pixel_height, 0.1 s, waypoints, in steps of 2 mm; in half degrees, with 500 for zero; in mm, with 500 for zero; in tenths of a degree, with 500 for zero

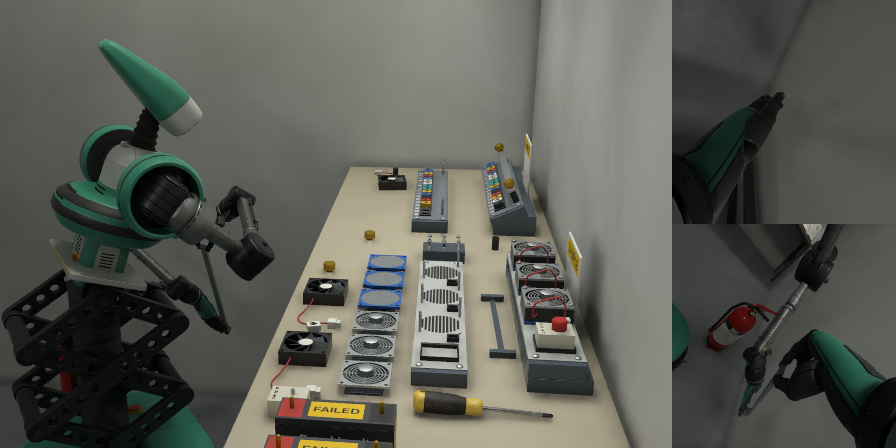R -399 827 2334, -12 95 28, -94 -20 27, 4, tips 16 33 124, 16 60 125, 7 45 63, -10 43 56, -22 42 51. L -392 1089 2546, 57 2 82, -4 -100 5, 29, tips 55 -104 74, 27 -143 97, 5 -153 102, -17 -145 98, -40 -123 85. Base. Camera 1509, 0 31 95, 100 1 0

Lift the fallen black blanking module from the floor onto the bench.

R203242346500500500496t503525490i505474488m500500500r500499500l501500501 L219296215499500500499t500500500i500500500m499499499r500501500l500500500 B501500500
